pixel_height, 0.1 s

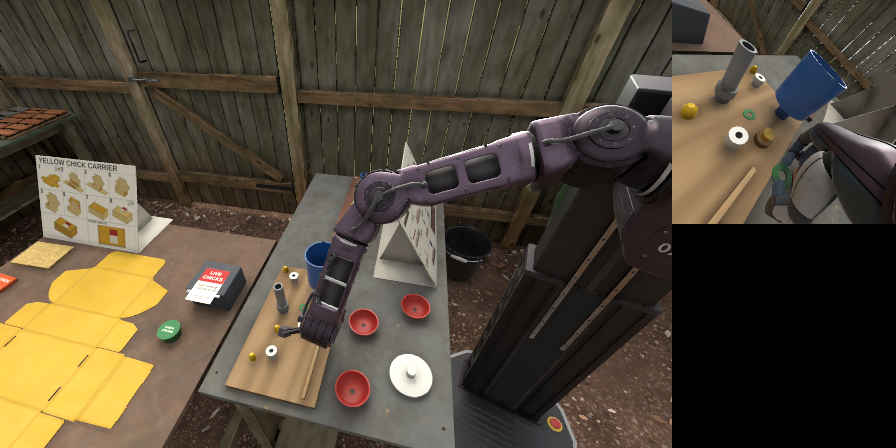R -43 688 406, 0 100 0, 13 0 99, 11, tips 14 22 91, 15 54 92, 6 37 52, -9 35 47, -18 35 42. Base. Camera 758, -2 65 76, 100 3 0

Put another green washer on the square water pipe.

R325325084500500500489t500505498i501494498m500500500r500499500l500500500 B500500500
